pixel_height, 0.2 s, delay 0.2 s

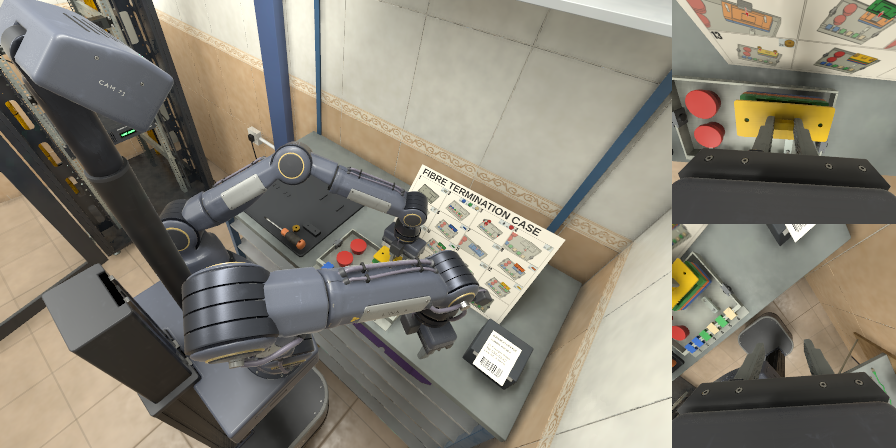R 177 649 262, 0 100 1, 27 1 -96, 56. L 203 816 561, -1 100 -1, 74 0 -68, 27. Base. Camera 902, 2 76 65, 100 -2 0

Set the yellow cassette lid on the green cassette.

R416337253 L396262077499500499491 B500500500
